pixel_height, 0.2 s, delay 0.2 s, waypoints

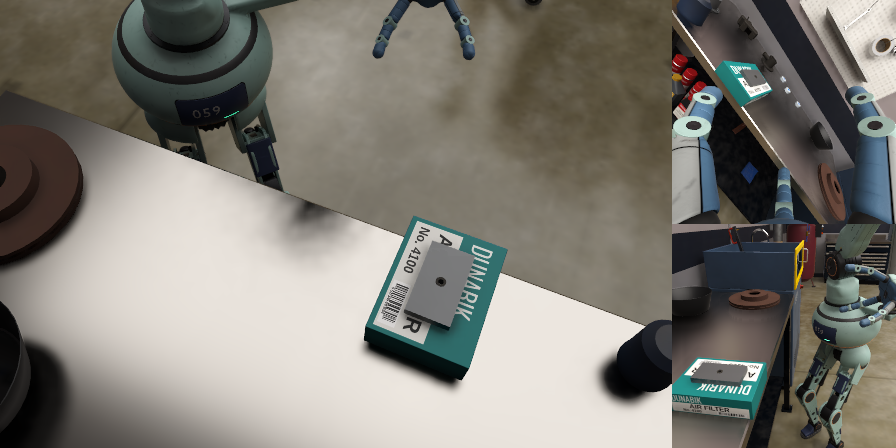R 133 598 713, -14 15 -98, -92 -38 8, 142, tips 0 -82 147, 71 41 147, -71 41 147. Camera 811, 0 85 52, 100 0 0

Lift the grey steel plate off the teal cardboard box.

R423037212501503487482t500512500i490494500m510494500
